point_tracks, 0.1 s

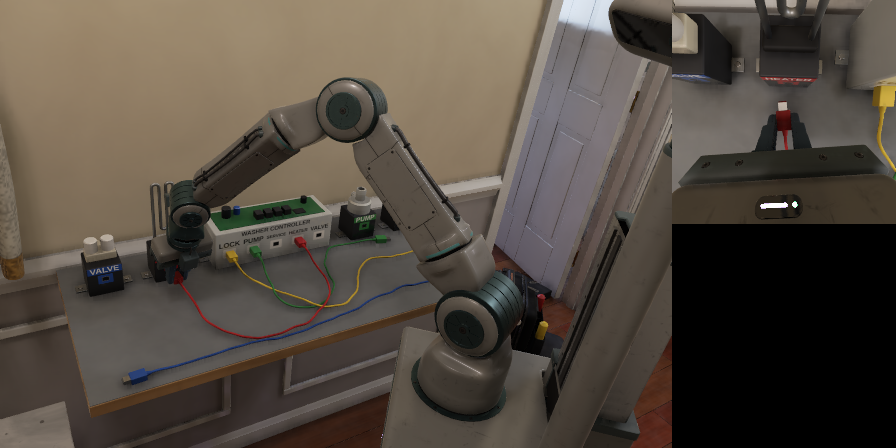R -333 107 1199, -30 64 70, 80 -23 55, 19. Base. Camera 779, 10 -86 -50
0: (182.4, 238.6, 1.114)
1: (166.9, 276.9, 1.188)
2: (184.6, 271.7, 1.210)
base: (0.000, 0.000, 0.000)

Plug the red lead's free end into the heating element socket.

0: (179.8, 239.1, 1.117)
1: (170.7, 275.2, 1.199)
2: (180.5, 273.0, 1.209)
